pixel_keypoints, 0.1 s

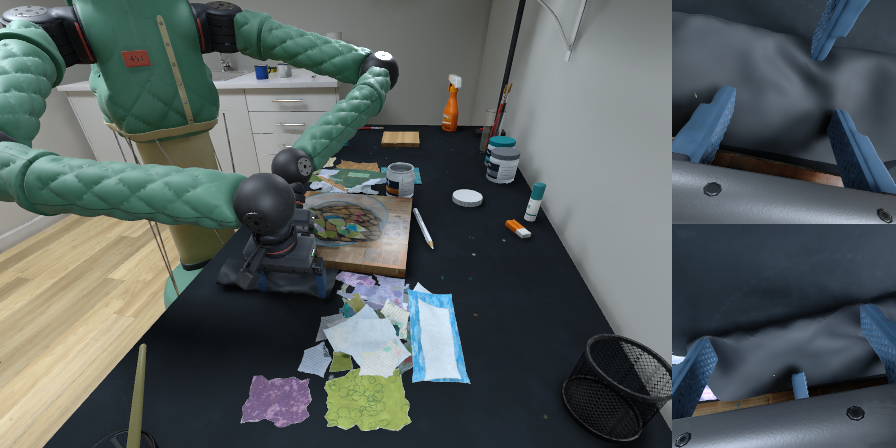R -83 119 606, 9 71 70, -98 -6 19, 108. L -113 88 666, -9 99 -9, -98 -7 21, 70. Camera 1201, -5 -84 -53

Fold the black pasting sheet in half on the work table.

R442530502490598501423588503 L451477500425558500466565501
